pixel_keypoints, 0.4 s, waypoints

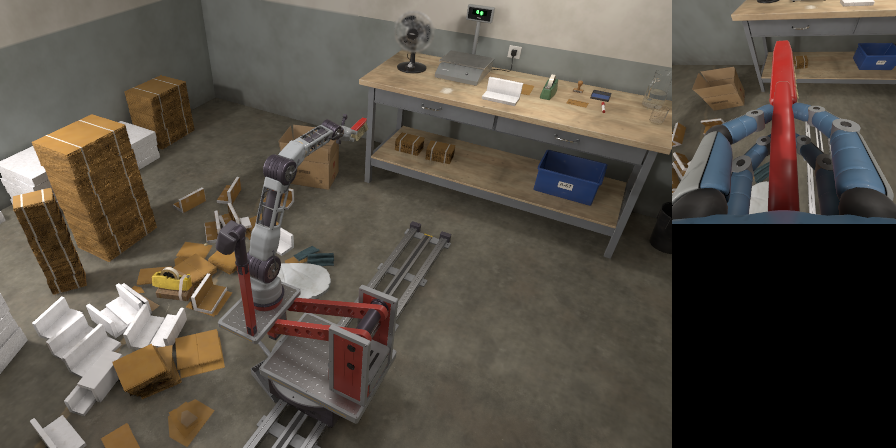R 67 -443 2521, 36 -7 93, 90 28 -33, 15, tips 17 -16 146, 18 15 146, -18 4 145, -18 -5 146. Base. Camera 2169, 0 -79 -61

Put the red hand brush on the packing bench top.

R504363500510365499513367501t501530484i507458472m500463470r500538471 B500492500
